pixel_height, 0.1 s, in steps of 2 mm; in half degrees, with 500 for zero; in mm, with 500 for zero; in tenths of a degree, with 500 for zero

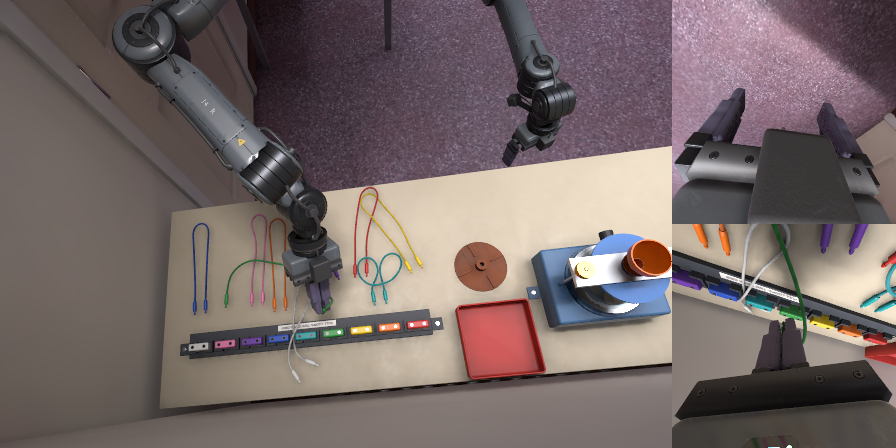R -127 782 139, 5 74 -67, 85 32 42, 7. L 375 1009 566, 0 100 0, -90 0 -44, 94. Base. Camera 1638, -12 93 35, 99 12 0

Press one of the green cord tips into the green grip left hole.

R332311424505530473494 L524151315
